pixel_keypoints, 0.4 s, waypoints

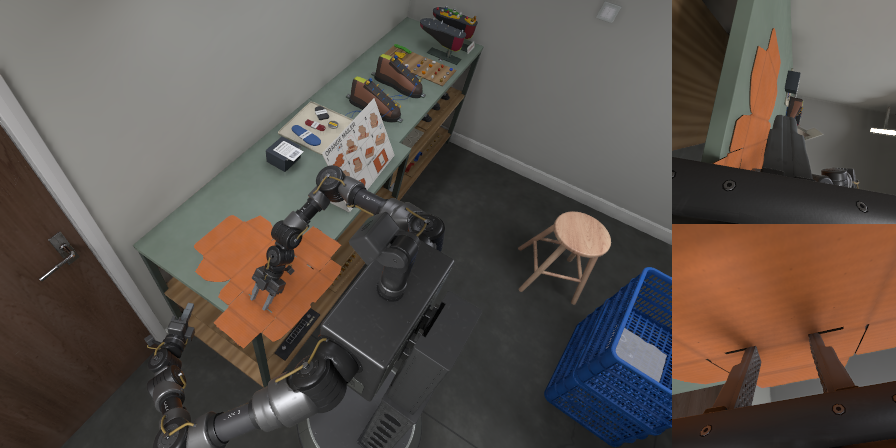R -274 279 1554, -41 83 37, 78 53 -33, 50. L -489 280 1449, 12 -69 72, 16 -70 -70, 0. Base. Camera 1443, 6 -60 -80

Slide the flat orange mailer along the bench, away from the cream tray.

R428591482410624481422638484 L341670500354619497354626502 B500500500
